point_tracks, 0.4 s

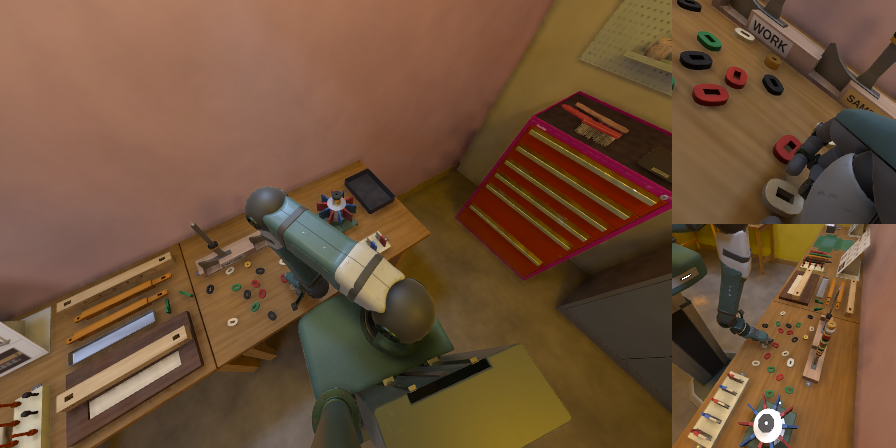R -173 266 967, -15 63 77, -63 -66 42, 26, tips 16 19 107, 17 75 108, 6 43 74. Base. Camera 978, 0 -54 -84
0: (293.3, 274.3, 0.875)
1: (296.1, 292.0, 0.957)
2: (289.9, 283.5, 0.976)
3: (0.016, 0.019, 0.107)
4: (0.017, 0.075, 0.108)
5: (0.006, 0.043, 0.074)
base: (0.000, 0.000, 0.000)

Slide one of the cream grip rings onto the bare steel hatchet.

0: (293.3, 271.8, 0.893)
1: (295.7, 289.0, 0.976)
2: (290.3, 281.2, 0.994)
3: (0.016, 0.021, 0.106)
4: (0.017, 0.072, 0.107)
5: (0.006, 0.043, 0.073)
